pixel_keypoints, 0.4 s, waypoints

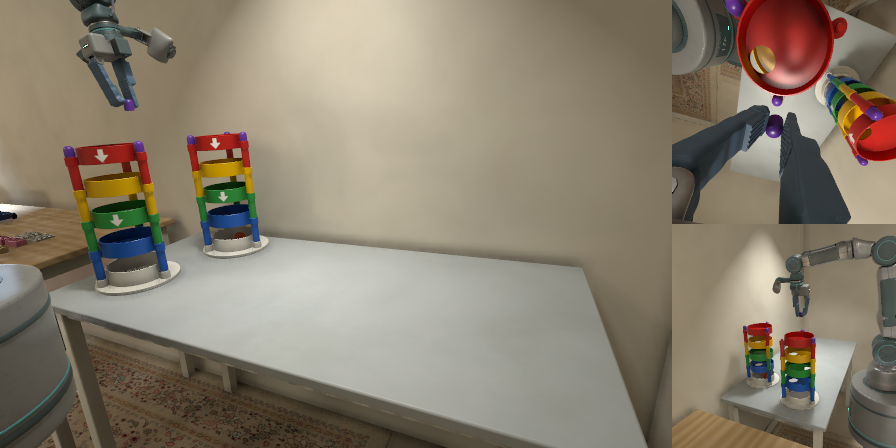R -496 -290 894, 24 95 20, 41 -28 87, 20. Base. Camera 397, -6 -96 -28

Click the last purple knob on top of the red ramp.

R273250591280321593289320566 B500500500
